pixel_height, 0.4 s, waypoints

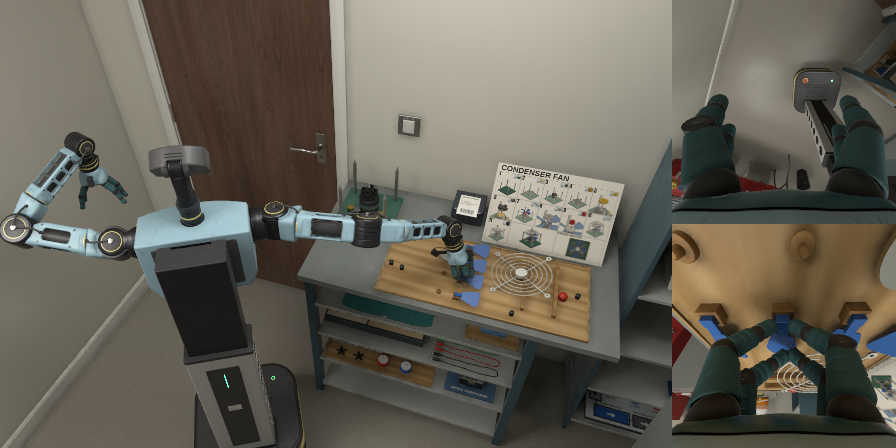R 398 1412 1225, 36 92 -13, 34 0 94, 9, tips 19 -14 130, 19 11 130, -19 11 130, -19 0 128. L -817 1143 1361, 0 100 0, 98 0 18, 112, tips 19 66 131, 19 -66 131, -19 -66 131, -19 66 131. Base. Camera 1457, -2 69 73, 100 4 0

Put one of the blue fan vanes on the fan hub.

R466269072499499500491t500502499i500498499m500498499r500498501 L102199314500500500500r500500500 B500500500
